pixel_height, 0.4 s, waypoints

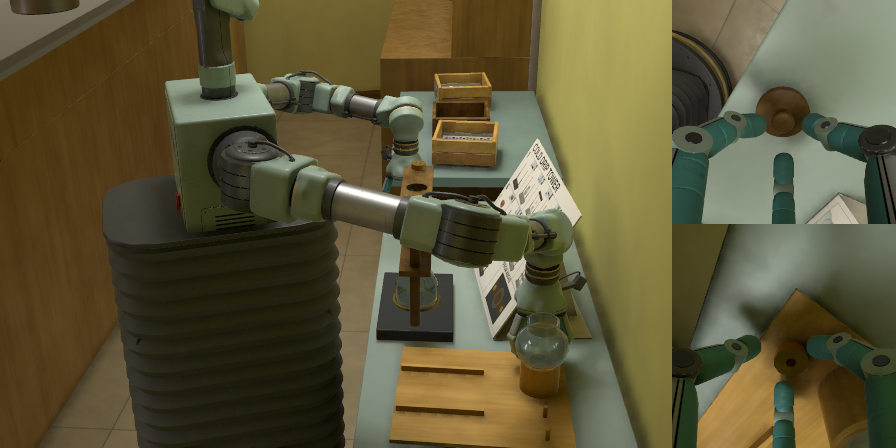R 338 901 1363, 0 100 0, -5 0 -100, 43, tips 0 -29 146, 25 15 146, -26 15 146. L 140 870 1947, 0 100 0, 52 0 86, 34, tips 0 25 146, 21 -13 146, -22 -13 147. Base. Camera 933, -2 42 91, 100 4 0

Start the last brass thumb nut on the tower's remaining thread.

R535352023500500500499t500501500i499499500m501499500 L405208063500500500501i500500500m500500500 B500500500
